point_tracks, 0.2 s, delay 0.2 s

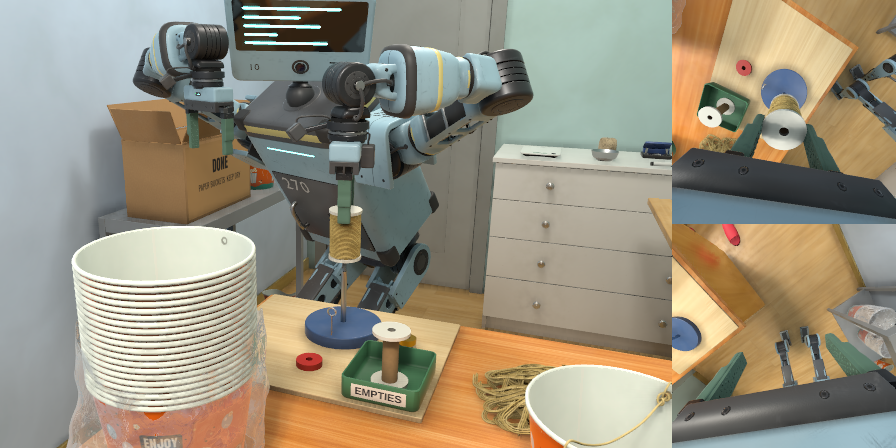R -264 -165 1267, -1 96 27, -72 -20 67, 110. L 16 -21 1012, -2 96 27, 10 -27 96, 54. Base. Camera 485, 2 -96 -27
0: (206.9, 86.0, 1.234)
1: (227.9, 148.1, 1.223)
2: (192.0, 141.1, 1.310)
10: (346.4, 138.9, 0.979)
11: (346.6, 205.2, 1.047)
12: (342.8, 216.1, 0.977)
base: (0.000, 0.000, 0.000)

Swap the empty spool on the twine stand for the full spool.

0: (206.9, 86.0, 1.234)
1: (227.9, 148.2, 1.223)
2: (192.0, 141.2, 1.310)
10: (346.3, 149.4, 0.984)
11: (346.3, 215.2, 1.049)
12: (342.8, 225.8, 0.984)
